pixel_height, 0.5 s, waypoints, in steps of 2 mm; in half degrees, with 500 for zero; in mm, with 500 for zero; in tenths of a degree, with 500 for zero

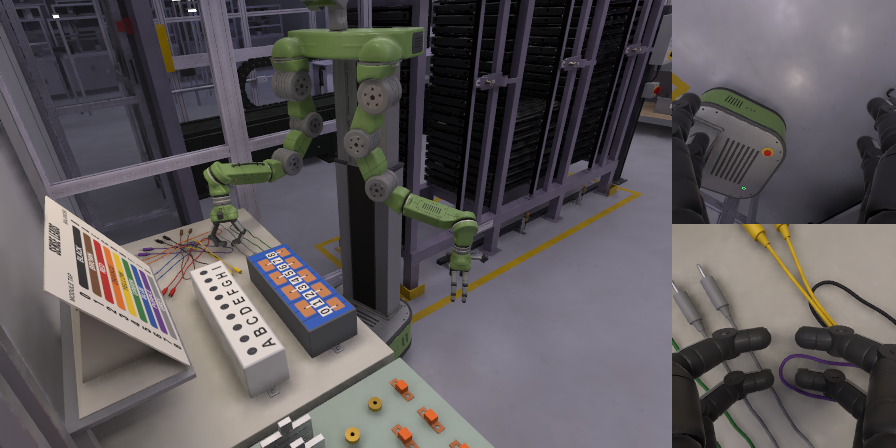R -420 731 1185, 6 94 -34, -99 0 -17, 16, tips 18 -16 131, 18 16 130, -18 16 130, -18 -16 130. L 386 918 1142, 0 100 0, -21 0 -98, 126, tips 18 74 147, 18 -74 147, -18 -74 147, -18 74 147. Base. Camera 1586, -3 49 87, 100 6 0

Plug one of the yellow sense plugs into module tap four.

R231253412500500500501t500500500i500500500m500500500r500500500 L456284334 B500500500
